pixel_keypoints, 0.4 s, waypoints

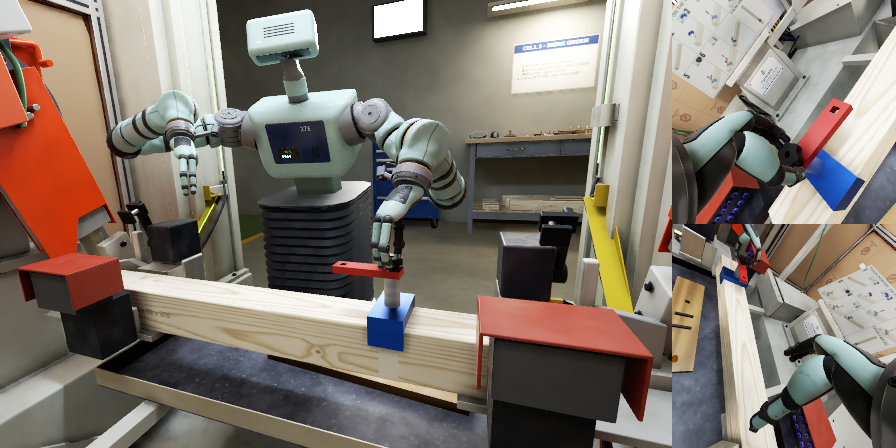R -319 -80 762, 4 97 22, 32 20 -93, 81, tips 13 -10 103, 18 89 104, 3 90 105. L 88 52 551, 5 98 21, 56 -20 80, 37, tips 13 -14 104, 18 -64 105, 3 -64 105. Base. Camera 870, -4 -98 -21

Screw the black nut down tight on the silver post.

R349361501358441500355448500t500500500i500500500 L552436496547542499560556492t500497500i500503500m501501500 B500500500
